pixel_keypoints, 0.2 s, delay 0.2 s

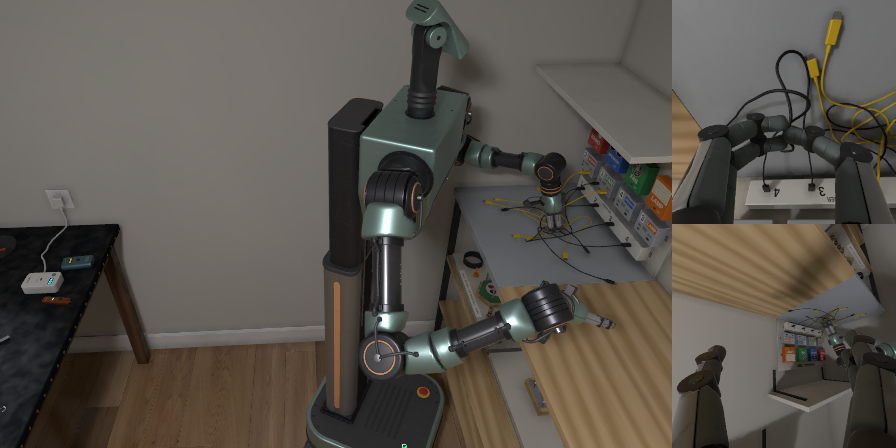R 512 176 1110, 58 11 81, -71 -42 57, 126, tips 0 -75 146, 12 74 147, -12 74 147. L 695 16 1669, 24 79 57, 8 -60 80, 0, tips 0 8 130, 12 -5 131, -12 -3 131. Base. Camera 1096, 0 -80 -60

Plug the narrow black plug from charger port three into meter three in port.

R723623500770648500704595500t500500500i500500500m500500500 L733445481735488480736494480t500495497i500503498m500505498 B500500500
